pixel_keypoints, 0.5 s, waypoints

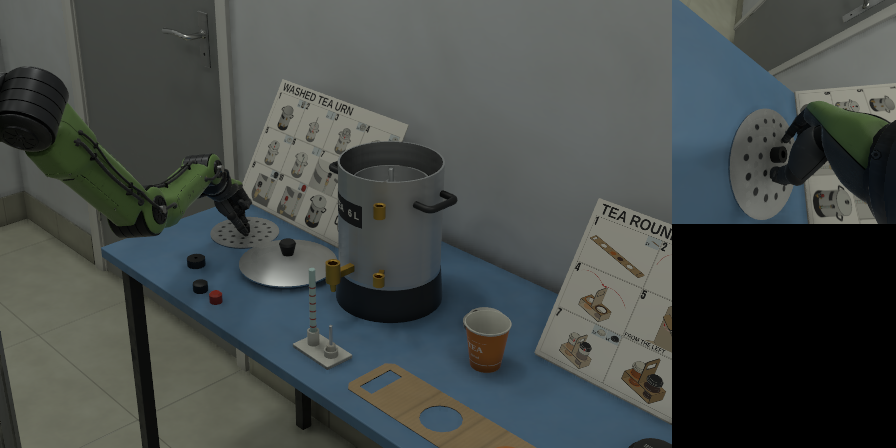R -207 1 2269, 47 77 42, -9 -44 89, 28, tips 15 17 124, 15 76 125, 7 44 75, -10 40 66. Base. Camera 1026, -1 -90 -44

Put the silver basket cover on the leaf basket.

R379436500407504502407494498t501508500i500492500m500500500r500500500 B500500500
